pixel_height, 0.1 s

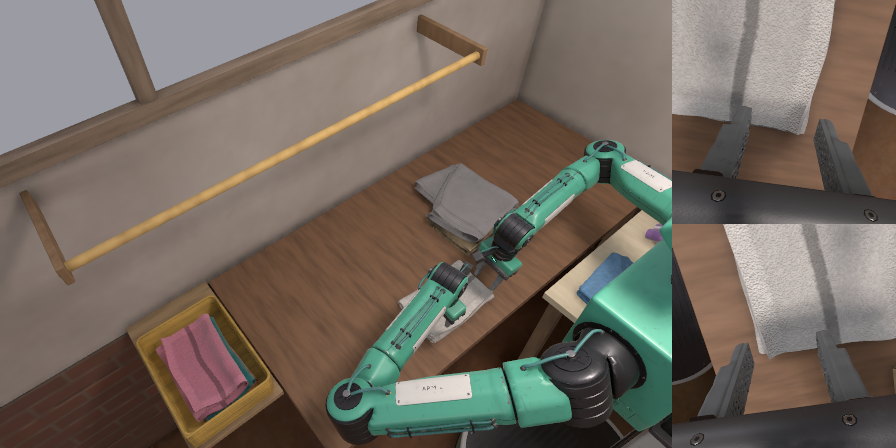R 380 1159 770, -15 99 -2, -59 -7 81, 49. L 236 1160 657, 6 99 14, 59 7 -80, 49. Base. Camera 1258, -3 76 65, 100 4 0

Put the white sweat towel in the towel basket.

R481270116497500494503 L435305115494500499503 B500500500
